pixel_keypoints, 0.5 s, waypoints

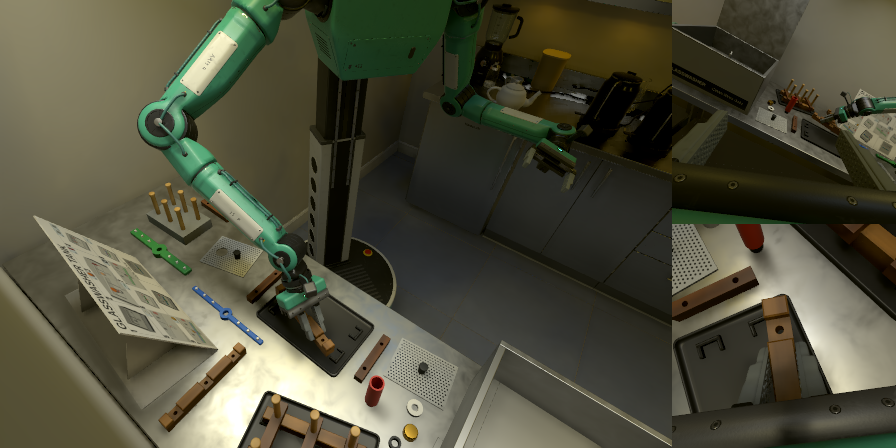R -49 256 859, 28 92 26, -78 38 -50, 24. L 574 -132 984, -54 62 -57, -80 -59 12, 110. Base. Camera 848, 7 -73 -68

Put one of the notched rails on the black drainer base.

R463603520486657524481665535 B500500500
